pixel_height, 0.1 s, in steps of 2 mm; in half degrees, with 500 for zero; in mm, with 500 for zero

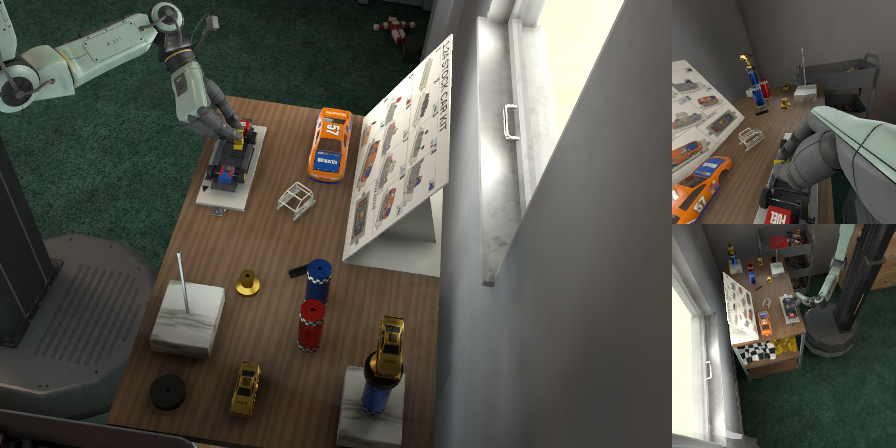R -124 991 1047, 71 70 -12, -16 0 -99, 0, tips 20 46 148, 22 65 150, 8 54 76, -13 51 68. Camera 1850, 7 77 63, 100 -9 0

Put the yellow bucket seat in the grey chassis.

R234134423501500501500t502512496i502489496m500500500r500500500
